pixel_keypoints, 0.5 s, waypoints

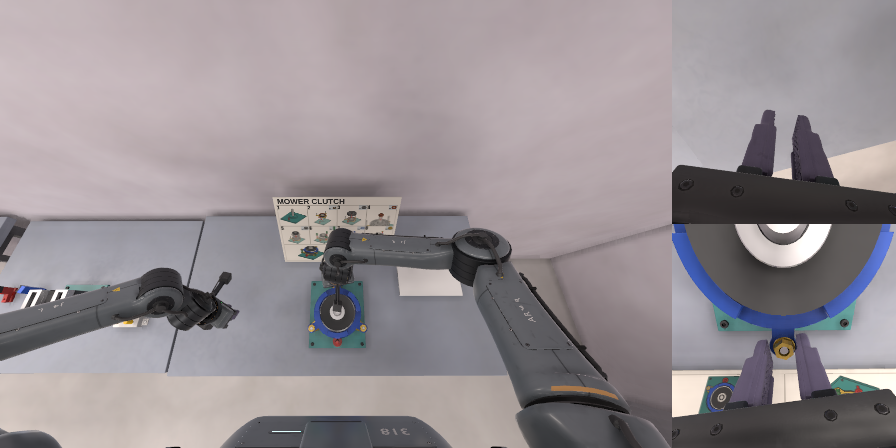R 5 200 780, 0 39 92, -98 16 -7, 26. L -326 271 692, 0 39 92, 87 46 -19, 20. Base. Head 0 67. Camera 901, 0 -39 -92

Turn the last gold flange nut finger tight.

R501575499504575507497593492 L374627500 B500500500
